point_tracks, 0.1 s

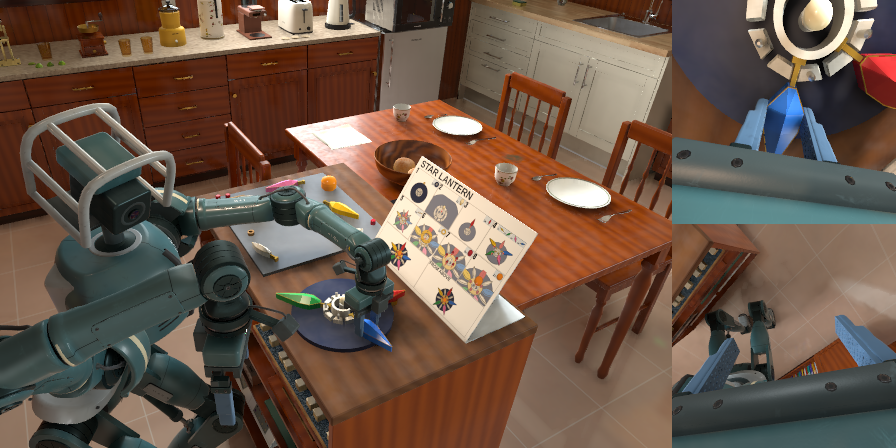R -149 233 788, -3 83 55, -1 55 -83, 110. L 71 238 1249, -3 83 56, 77 -34 55, 37. Base. Camera 911, 2 -83 -55
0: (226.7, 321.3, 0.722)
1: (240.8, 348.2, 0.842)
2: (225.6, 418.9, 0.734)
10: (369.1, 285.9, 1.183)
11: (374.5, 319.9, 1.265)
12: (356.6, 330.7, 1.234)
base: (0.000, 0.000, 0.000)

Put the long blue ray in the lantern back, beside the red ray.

0: (226.8, 321.3, 0.722)
1: (240.9, 348.2, 0.842)
2: (225.7, 418.9, 0.734)
10: (369.0, 286.1, 1.183)
11: (376.7, 318.8, 1.269)
12: (354.1, 332.4, 1.230)
